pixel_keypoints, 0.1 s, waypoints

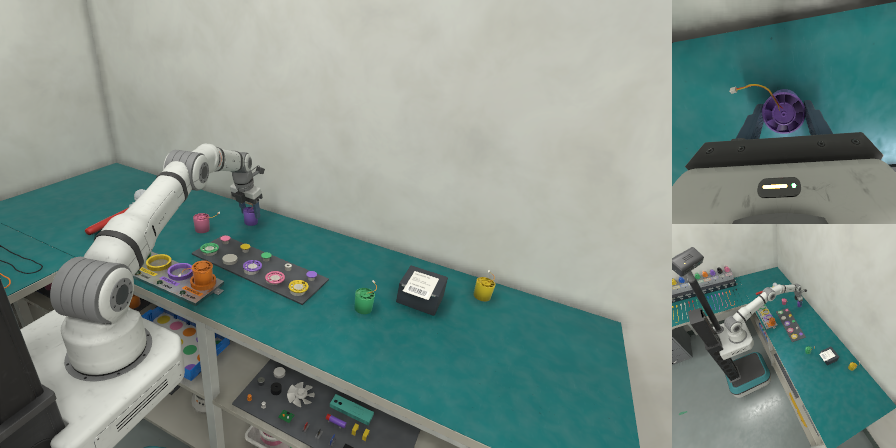R -326 -44 1607, 4 76 64, 86 30 -41, 56. Base. Camera 807, 7 -87 -48

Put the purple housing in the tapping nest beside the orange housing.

R407439490406474488419482491
